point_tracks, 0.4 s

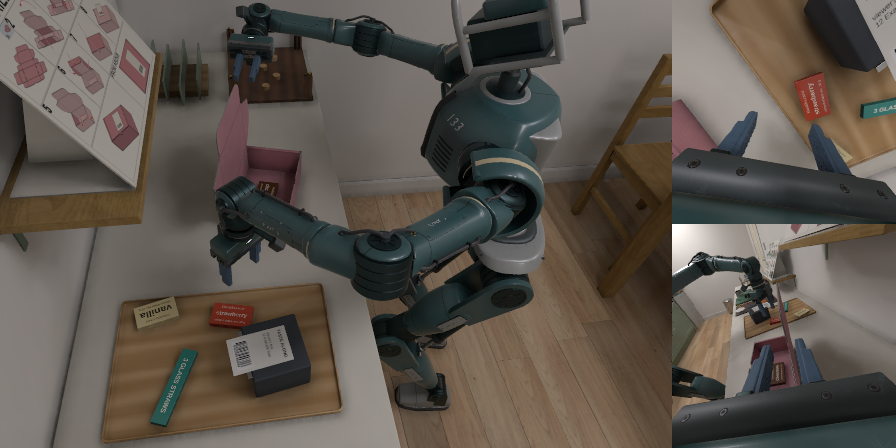R -229 -370 1246, -11 88 -46, -99 -10 3, 30. L -197 91 1035, -11 66 74, -60 55 -58, 68. Base. Camera 953, 6 -67 -74
0: (252.2, 40.5, 1.302)
1: (253.1, 75.7, 1.246)
2: (233.4, 73.8, 1.247)
10: (238.1, 229.2, 0.946)
11: (224.5, 279.9, 1.010)
12: (254.9, 254.4, 1.061)
base: (0.000, 0.000, 0.000)

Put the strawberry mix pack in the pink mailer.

0: (252.1, 40.6, 1.302)
1: (253.1, 75.8, 1.246)
2: (233.4, 73.9, 1.248)
10: (223.0, 253.1, 0.914)
11: (218.7, 308.8, 0.972)
12: (230.6, 273.0, 1.032)
